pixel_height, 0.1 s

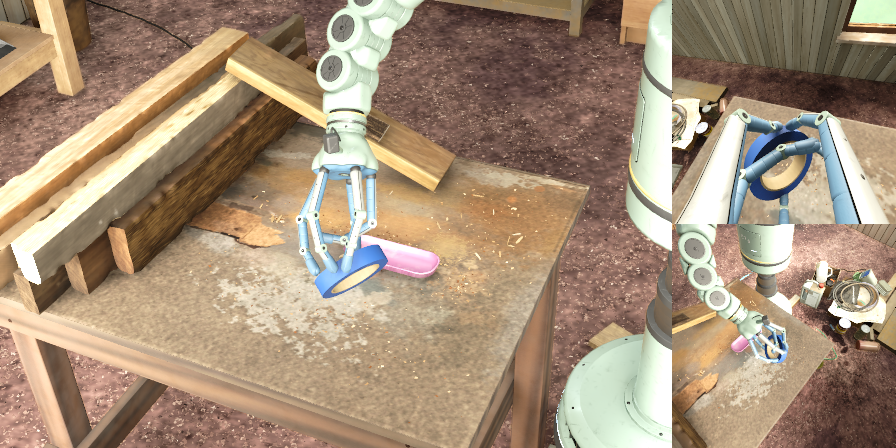R -57 943 1122, -8 68 -73, -43 64 64, 99, tips 0 -14 190, 14 -4 191, 26 36 192, -64 88 188, 33 11 144. Camera 1086, -4 61 79, 100 7 0

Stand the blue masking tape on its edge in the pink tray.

R341253147493512487485t500510496i493502498m500500500r509488506l500500500
